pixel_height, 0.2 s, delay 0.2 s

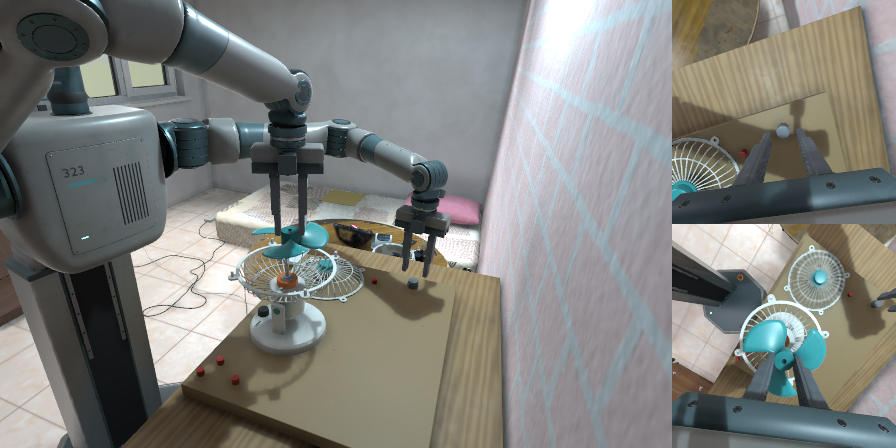R -82 323 688, 0 100 0, 100 0 7, 35. L 230 525 886, 0 100 0, 87 0 -50, 46. Base. Camera 611, 1 41 91, 100 -3 0

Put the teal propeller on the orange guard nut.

R285235264501500501466 L415268085 B500500500
